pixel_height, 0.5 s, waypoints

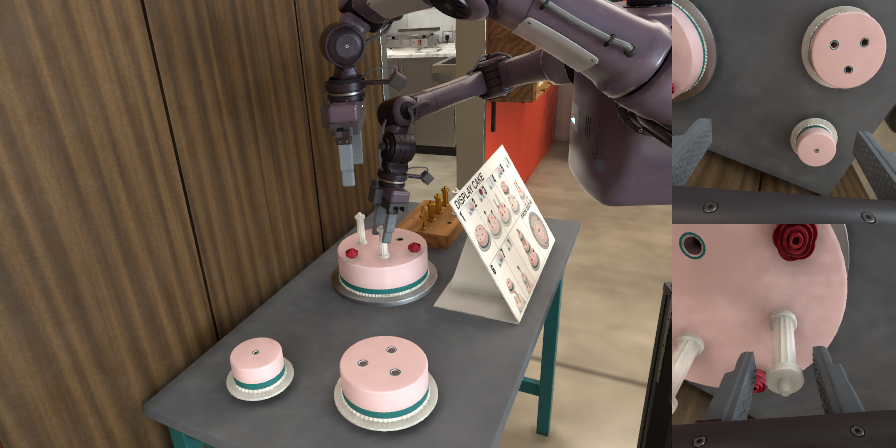R 56 545 1149, -23 97 -9, 36 0 -93, 44. L 2 297 910, 0 100 0, -16 0 -99, 110. Base. Camera 696, -4 40 91, 100 10 0

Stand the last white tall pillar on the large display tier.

R380208205499501501500 L352166399 B500501500
